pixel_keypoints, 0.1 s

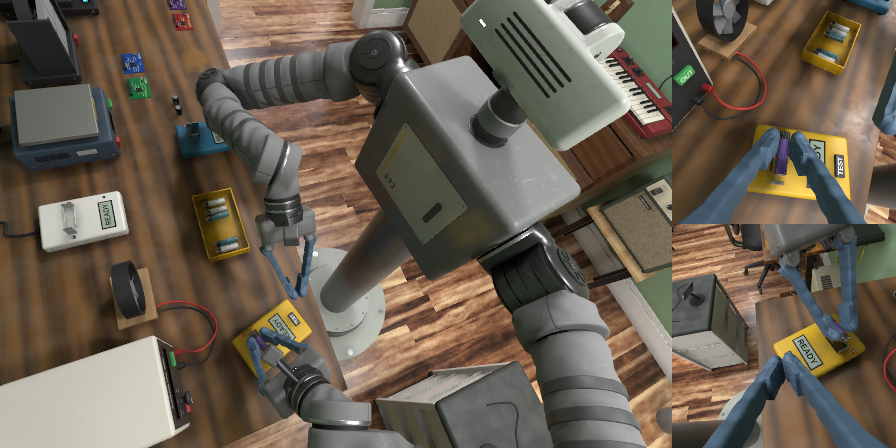R -77 128 682, 9 92 39, -91 23 -34, 0. L -142 221 665, -59 -20 78, 74 -52 43, 12. Camera 782, 22 -42 -88

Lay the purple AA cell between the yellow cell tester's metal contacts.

R451514500 L456723500430665498418679502
